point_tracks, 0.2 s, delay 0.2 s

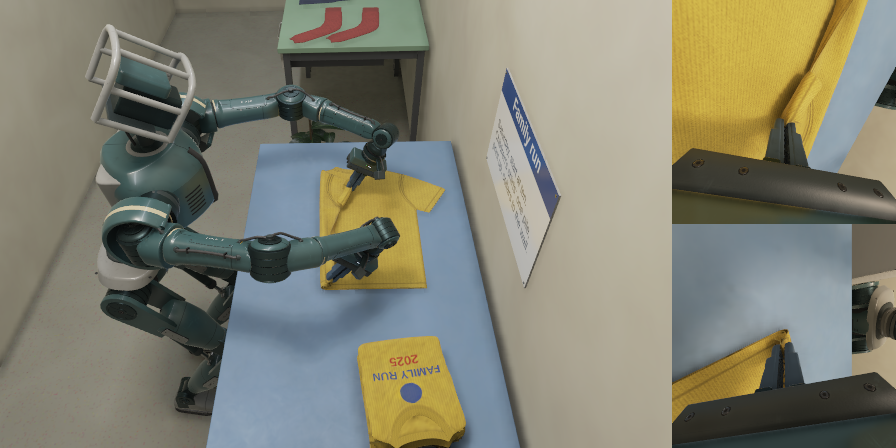R -8 136 1380, -59 55 59, -81 -41 -42, 5. L 48 -117 1615, -44 62 64, -90 -32 -31, 3. Base. Camera 1906, -3 -69 -72
0: (360.2, 251.4, 1.309)
1: (335.7, 277.0, 1.385)
2: (328.0, 273.5, 1.375)
10: (369.7, 156.9, 1.538)
11: (347.2, 183.4, 1.612)
12: (353.9, 185.9, 1.619)
base: (0.000, 0.000, 0.000)

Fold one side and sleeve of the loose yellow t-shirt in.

0: (363.4, 253.2, 1.315)
1: (337.5, 278.2, 1.389)
2: (329.6, 274.3, 1.378)
10: (375.4, 159.9, 1.545)
11: (352.3, 185.7, 1.618)
12: (357.9, 188.0, 1.625)
